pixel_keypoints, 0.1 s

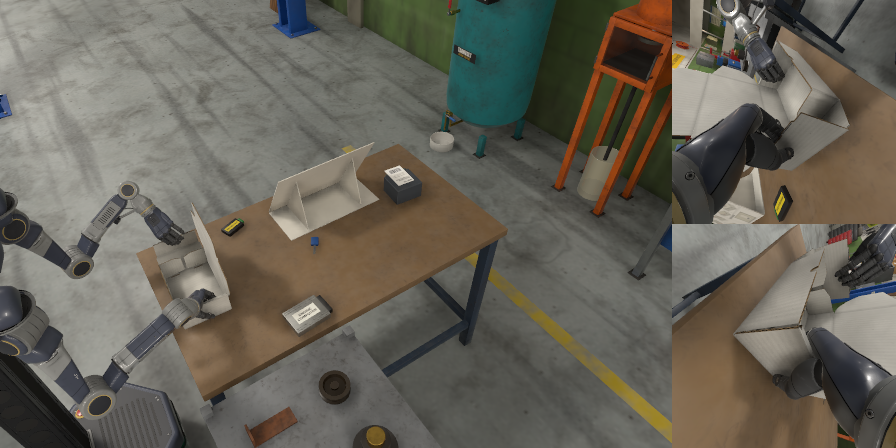R -423 297 1683, 49 45 75, -47 -59 66, 4, tips 16 32 124, 21 51 124, 5 51 125, -13 51 121, -28 50 109. L -583 62 1808, 41 49 77, -51 -58 64, 0, tips 14 -37 125, 21 -50 124, 4 -53 124, -13 -55 123, -29 -53 110. Base. Camera 2186, -4 -72 -69

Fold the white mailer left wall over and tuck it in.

R350614502375633505374629501t502528488i500498499m500490494r501496498l503496498 L316498520338521515341527510t500503500i500497500m500497500r500497500l500498500 B500500500
